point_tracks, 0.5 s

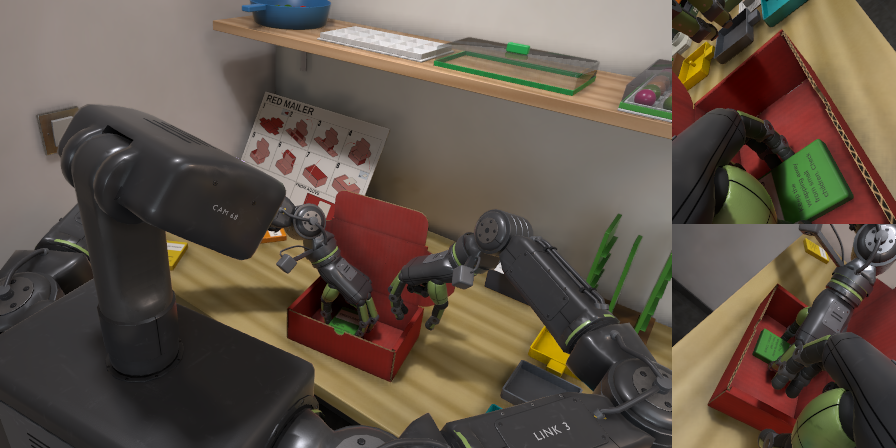R 136 157 915, -6 86 50, -84 -31 44, 36, tips 15 21 125, 24 72 125, 6 73 125, -10 40 66, -22 39 60. L 20 198 1049, -5 86 51, -90 -25 34, 53, tips 14 -9 124, 23 -77 126, 6 -77 126, -10 -43 56, -22 -42 51. Base. Camera 715, 6 -86 -50
0: (425.0, 256.7, 0.855)
1: (430.3, 321.8, 0.903)
2: (400.1, 309.0, 0.928)
3: (0.015, 0.021, 0.125)
4: (0.024, 0.072, 0.125)
5: (0.006, 0.073, 0.125)
6: (-0.010, 0.040, 0.066)
7: (-0.022, 0.039, 0.060)
10: (349.0, 274.3, 0.988)
11: (328.4, 318.5, 1.061)
12: (362.3, 330.4, 1.036)
13: (0.014, -0.009, 0.124)
14: (0.023, -0.077, 0.126)
15: (0.006, -0.077, 0.126)
16: (-0.010, -0.043, 0.056)
17: (-0.022, -0.042, 0.051)
base: (0.000, 0.000, 0.000)

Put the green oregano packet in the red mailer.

0: (424.9, 256.6, 0.855)
1: (430.4, 321.8, 0.903)
2: (400.1, 308.9, 0.928)
7: (-0.021, 0.039, 0.060)
10: (349.2, 274.6, 0.988)
11: (322.3, 316.5, 1.066)
12: (369.1, 333.0, 1.031)
13: (0.014, 0.009, 0.123)
14: (0.024, -0.097, 0.125)
15: (0.006, -0.099, 0.125)
16: (-0.010, -0.041, 0.059)
17: (-0.021, -0.040, 0.053)
